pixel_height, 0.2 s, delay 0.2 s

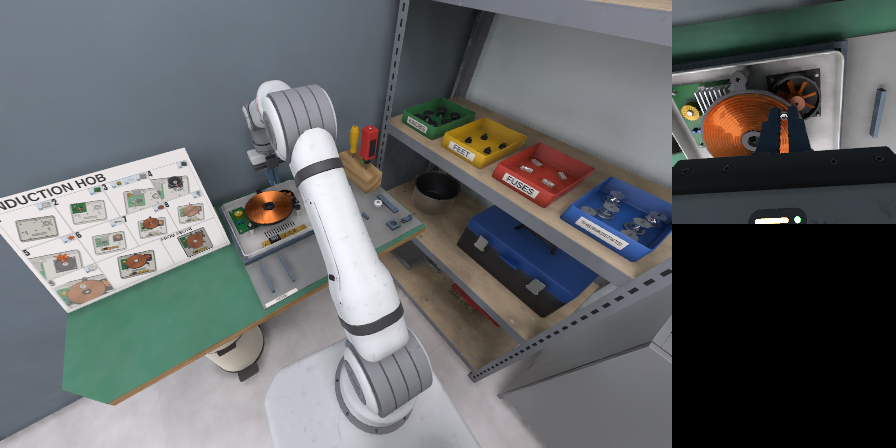R -208 551 684, 2 100 -1, 87 -1 49, 8. Base. Camera 648, 0 75 66, 100 0 0

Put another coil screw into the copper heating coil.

R256182086500496501492 B500500500
